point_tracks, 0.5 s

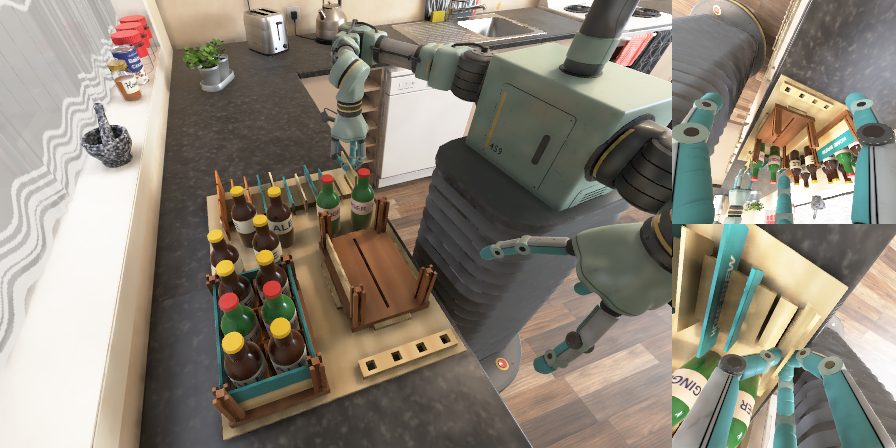R 39 -161 869, 4 74 67, 96 -22 19, 1, tips 0 -10 146, 5 5 144, -5 5 145. L 263 95 408, -23 49 84, -27 80 -54, 142, tips 0 82 147, 71 -41 147, -71 -40 147. Base. Camera 607, -2 -69 -72
0: (348.7, 123.0, 0.788)
1: (345.5, 165.2, 0.867)
2: (352.6, 163.9, 0.871)
3: (0.000, -0.010, 0.146)
4: (0.005, 0.005, 0.144)
5: (-0.005, 0.005, 0.145)
10: (634.4, 260.7, 0.307)
11: (544.7, 361.9, 0.365)
12: (534.8, 244.3, 0.451)
13: (0.000, 0.082, 0.147)
14: (0.071, -0.041, 0.147)
15: (-0.071, -0.040, 0.147)
base: (0.000, 0.000, 0.000)

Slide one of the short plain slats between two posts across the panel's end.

0: (350.7, 92.6, 0.680)
1: (339.4, 142.7, 0.764)
2: (361.4, 143.0, 0.761)
3: (0.000, 0.017, 0.127)
4: (-0.023, -0.013, 0.117)
5: (0.025, -0.015, 0.115)
10: (634.1, 261.2, 0.307)
11: (544.4, 362.3, 0.364)
12: (534.6, 244.6, 0.451)
15: (-0.071, -0.041, 0.147)
